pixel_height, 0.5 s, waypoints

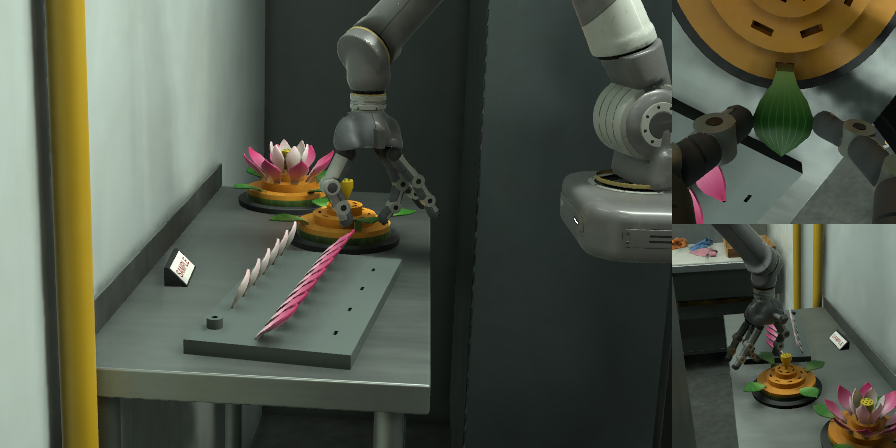R 61 451 1844, 1 100 -1, 95 -1 32, 44, tips 0 -36 175, 30 117 164, 0 32 177, -30 111 167. Base. Camera 527, 1 25 97, 100 -2 0

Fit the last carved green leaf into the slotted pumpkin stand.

R365218064500500500485t500501500i500501499m500497499r500500500 B500500499
